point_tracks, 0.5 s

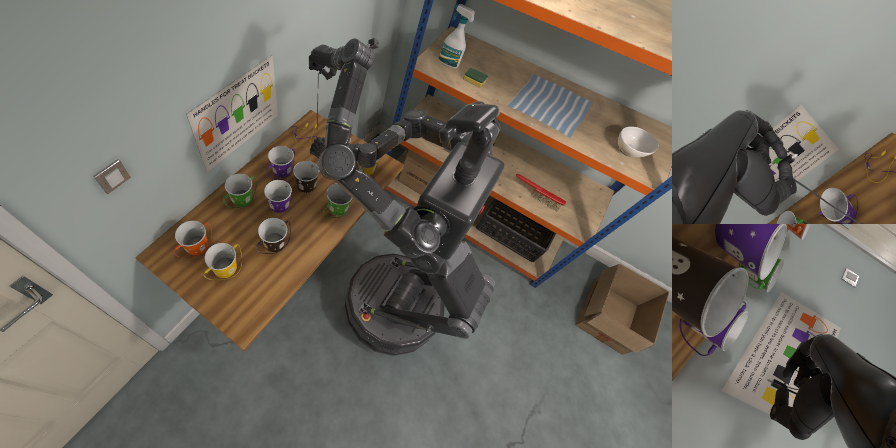R -74 -326 1510, -53 -64 56, -85 42 -32, 5, tips 18 33 106, 18 61 107, 6 43 74, -10 40 66, -21 39 60. L -52 -497 1248, -28 30 91, 66 75 -5, 0, tips 18 -35 107, 19 -55 108, 7 -45 63, -10 -43 56, -22 -42 51. Base. Camera 2143, 7 -52 -85
0: (332.2, 157.1, 1.442)
1: (319.1, 139.7, 1.513)
2: (313.7, 141.9, 1.506)
3: (0.018, 0.033, 0.106)
4: (0.018, 0.061, 0.107)
5: (0.006, 0.043, 0.074)
6: (-0.010, 0.040, 0.066)
7: (-0.021, 0.039, 0.060)
10: (329.0, 44.9, 1.138)
11: (321.3, 73.9, 1.247)
12: (317.2, 69.3, 1.248)
13: (0.018, -0.035, 0.107)
14: (0.019, -0.055, 0.108)
15: (0.007, -0.045, 0.063)
16: (-0.010, -0.043, 0.056)
17: (-0.022, -0.042, 0.051)
base: (0.000, 0.000, 0.000)

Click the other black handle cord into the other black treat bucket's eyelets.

0: (330.7, 156.1, 1.446)
1: (317.6, 138.8, 1.517)
2: (312.3, 141.0, 1.510)
4: (0.018, 0.061, 0.108)
5: (0.006, 0.044, 0.073)
7: (-0.021, 0.039, 0.059)
10: (329.0, 45.0, 1.138)
11: (321.3, 73.9, 1.247)
12: (317.3, 69.4, 1.248)
13: (0.018, -0.041, 0.104)
14: (0.020, -0.050, 0.105)
17: (-0.021, -0.042, 0.051)
